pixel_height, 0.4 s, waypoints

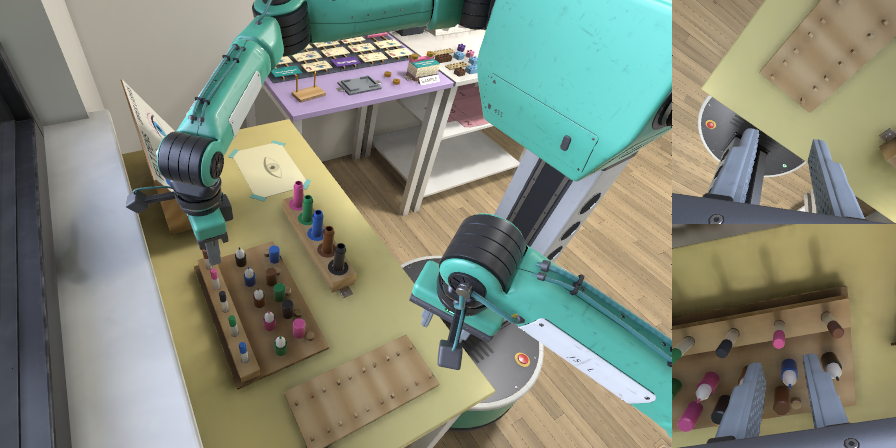R -181 594 481, 0 100 1, -46 0 89, 30. L 201 533 309, 10 98 16, -85 0 52, 40. Base. Camera 733, 6 72 69, 100 -8 0

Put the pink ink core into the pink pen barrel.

R211253135499500501500 L444326202499502500500 B500500500
